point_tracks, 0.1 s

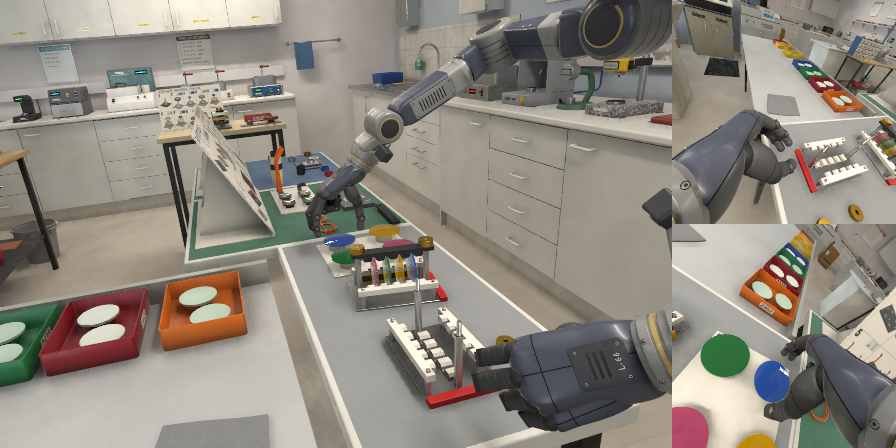R 6 7 1001, 8 93 35, -98 13 -13, 80, tips 15 0 124, 24 94 125, 7 94 125, -10 40 66, -21 39 59. L 172 142 468, -15 36 92, 96 -16 22, 18, tips 15 -30 125, 24 -63 125, 6 -63 125, -10 -40 66, -22 -39 60. Base. Camera 1274, -8 -93 -35
0: (333.4, 172.7, 0.959)
1: (360.1, 223.3, 1.007)
2: (315.1, 229.3, 0.994)
3: (0.015, 0.000, 0.124)
4: (0.024, 0.094, 0.125)
5: (0.007, 0.094, 0.125)
6: (-0.010, 0.040, 0.066)
7: (-0.021, 0.039, 0.059)
10: (579.0, 350.3, 0.357)
11: (520.3, 358.4, 0.472)
12: (487.4, 366.9, 0.464)
13: (0.015, -0.030, 0.125)
14: (0.024, -0.063, 0.125)
15: (0.006, -0.063, 0.125)
16: (-0.010, -0.040, 0.066)
17: (-0.022, -0.039, 0.060)
base: (0.000, 0.000, 0.000)

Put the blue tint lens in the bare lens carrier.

0: (333.9, 184.3, 0.967)
1: (360.4, 234.0, 1.015)
2: (315.9, 240.0, 1.003)
6: (-0.010, 0.040, 0.065)
10: (578.6, 350.3, 0.357)
11: (520.2, 358.3, 0.472)
12: (487.0, 366.9, 0.464)
13: (0.015, -0.030, 0.124)
17: (-0.021, -0.039, 0.060)
